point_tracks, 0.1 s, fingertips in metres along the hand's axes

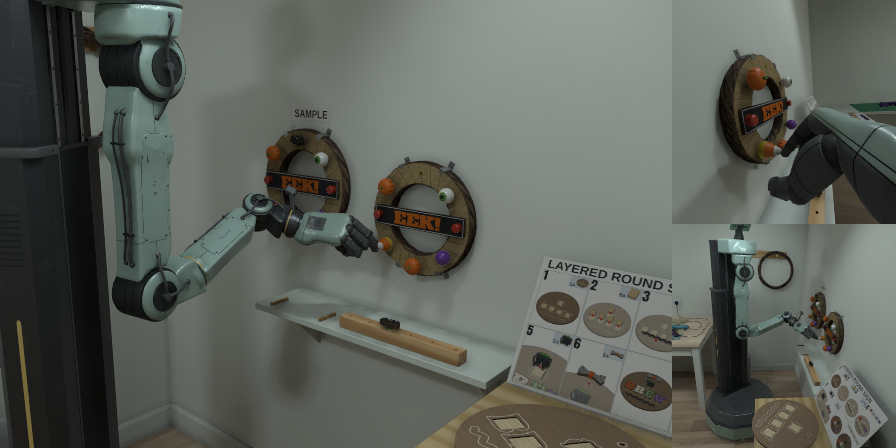R 64 57 1494, 66 54 52, 70 -19 -69, 23, tips 20 27 149, 20 85 150, 8 52 89, -14 48 79. Camera 566, 1 -98 -22
0: (328.1, 219.9, 1.431)
1: (355.8, 249.0, 1.509)
2: (369.1, 246.1, 1.479)
3 thumb: (0.020, 0.027, 0.149)
4 index: (0.020, 0.085, 0.150)
5 middle: (0.008, 0.052, 0.089)
6 ring: (-0.014, 0.048, 0.079)

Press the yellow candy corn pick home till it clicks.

0: (331.5, 219.7, 1.438)
1: (358.5, 248.6, 1.517)
2: (371.9, 245.7, 1.488)
3 thumb: (0.020, 0.026, 0.149)
4 index: (0.019, 0.085, 0.150)
5 middle: (0.008, 0.053, 0.089)
